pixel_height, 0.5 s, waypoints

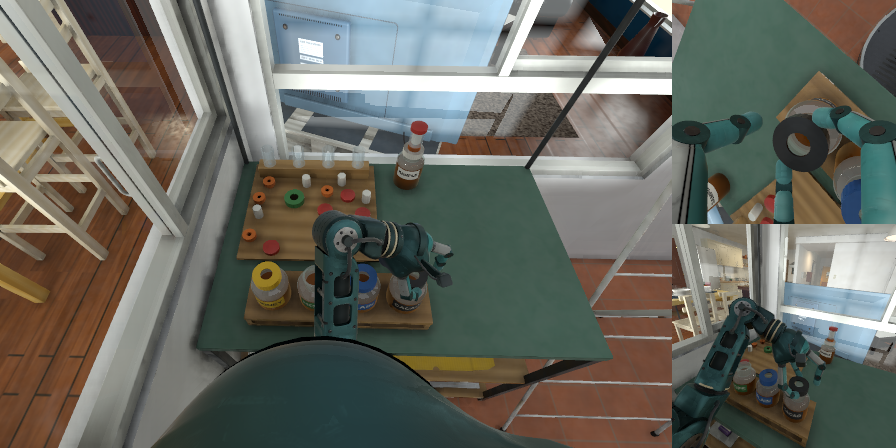R 170 584 292, 46 89 6, -88 46 -13, 60, tips 0 -33 151, 35 20 152, -35 20 152. Base. Head -8 55. Camera 761, 0 82 57, 100 0 0

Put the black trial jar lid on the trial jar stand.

R419273167500500500485t500499500i489494497m511494497 B500500500 E501500
